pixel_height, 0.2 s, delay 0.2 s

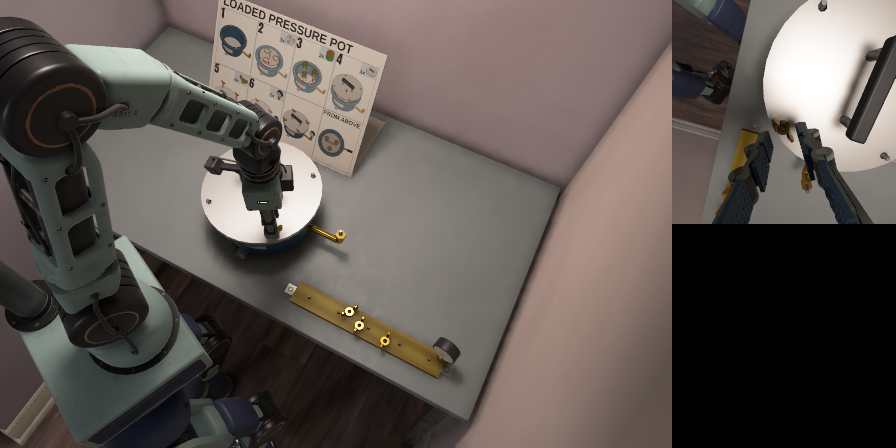R -121 898 492, 0 100 1, -7 -1 100, 32. Camera 1072, 0 88 48, 100 0 0

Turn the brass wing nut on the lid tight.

R270221173499500500500
